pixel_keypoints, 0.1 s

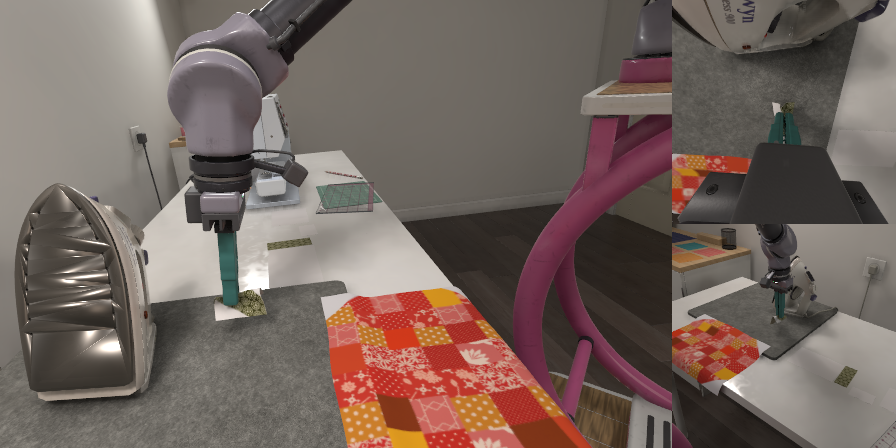R -132 86 486, -3 94 34, -13 -34 93, 2. Camera 1050, -8 -93 -35

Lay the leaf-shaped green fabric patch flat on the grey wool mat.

R391494488395635492396624484
